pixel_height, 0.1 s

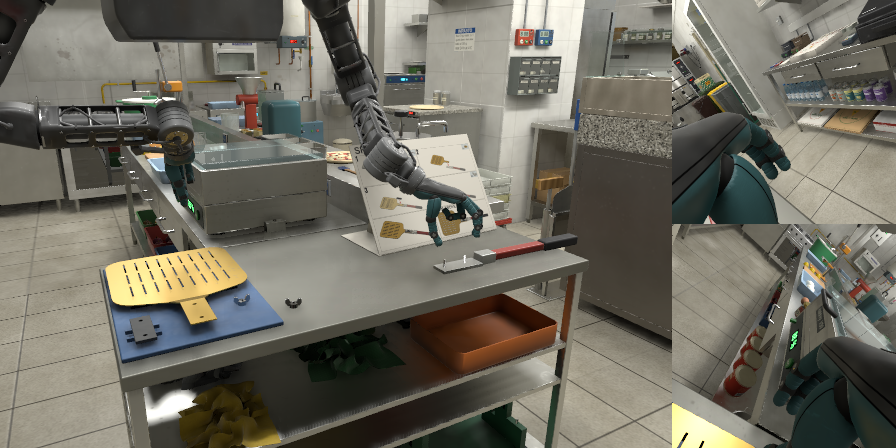R -363 307 1184, 8 99 14, -34 -10 93, 36, tips 15 21 124, 23 72 126, 6 72 125, -10 40 66. L 255 361 1051, 27 96 -12, -96 27 1, 65, tips 15 -7 124, 24 -87 125, 6 -87 125, -10 -40 66. Base. Camera 484, 0 30 95, 100 1 0

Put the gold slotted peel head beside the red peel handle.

R177198171491500500501t500500500i500500500m500500500r500500500 L441238126504533499501t500500500i500500500m500500500r500500499 B500500500
